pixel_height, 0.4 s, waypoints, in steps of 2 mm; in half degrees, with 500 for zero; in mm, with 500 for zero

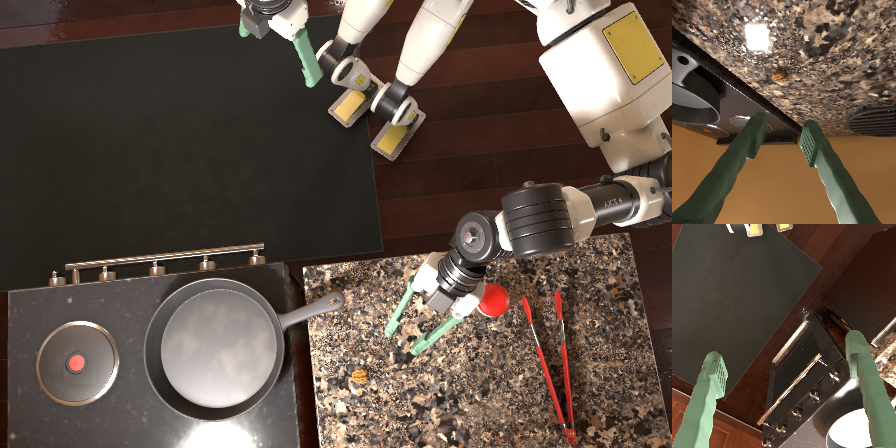R -93 846 445, 0 100 0, 78 0 -63, 124. L 113 984 -2, -41 72 -56, 83 3 -56, 36. Camera 2043, -1 98 19, 100 1 0

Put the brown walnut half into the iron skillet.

R280050599500500500500 L377355519543487473500
